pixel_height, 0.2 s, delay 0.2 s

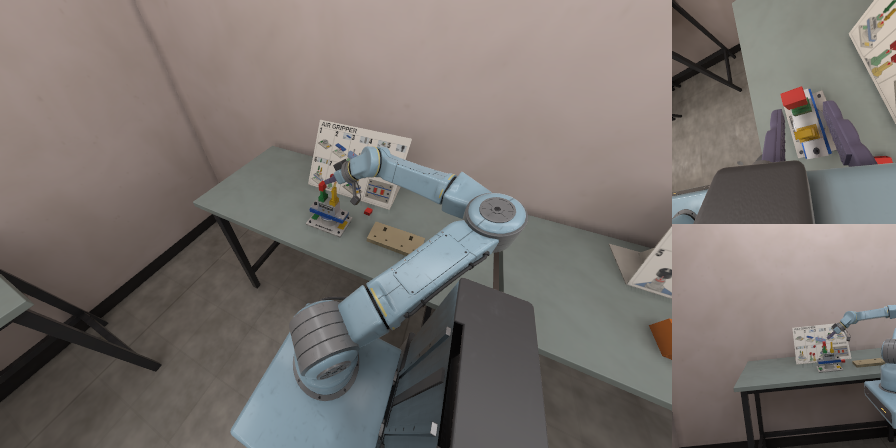R -24 463 640, -70 60 37, 55 14 82, 39. Camera 684, 0 73 68, 100 0 0

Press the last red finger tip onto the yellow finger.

R335179219481516508500
